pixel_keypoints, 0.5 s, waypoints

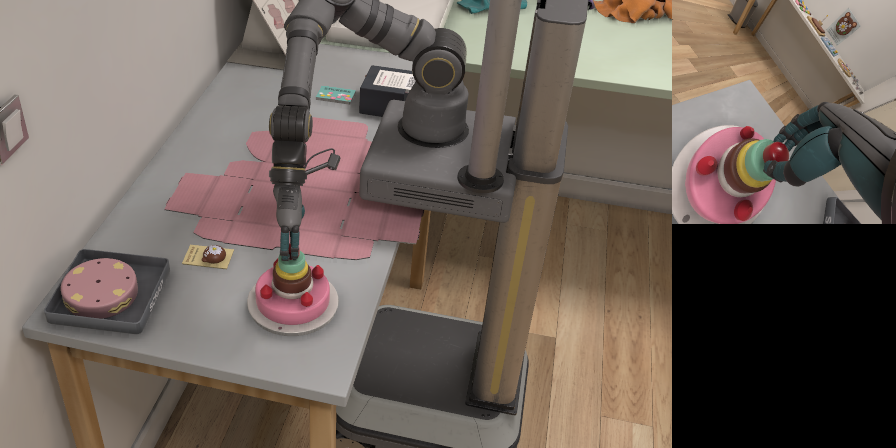R -76 43 1526, -1 78 63, -8 63 -78, 21, tips 12 22 104, 18 56 105, 4 56 105. Base. Camera 1120, 1 -78 -62

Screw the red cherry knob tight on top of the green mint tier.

R454455499461532493450540506t502517495i499490497m500496499 B500500500
